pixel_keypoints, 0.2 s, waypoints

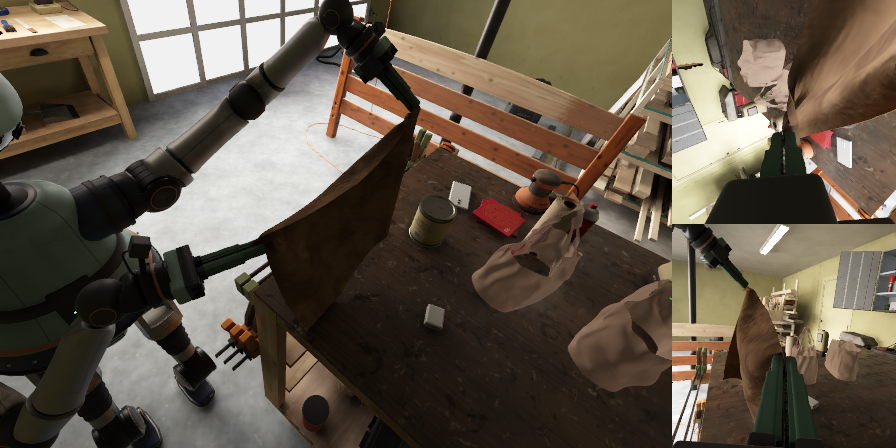R -133 40 553, 89 -32 33, 46 67 -58, 2. L 163 -258 703, 71 62 32, -60 31 73, 2. Camera 1714, 12 -69 -71

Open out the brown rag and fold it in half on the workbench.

R352509437430472434433483438 L541287574578334576583329583
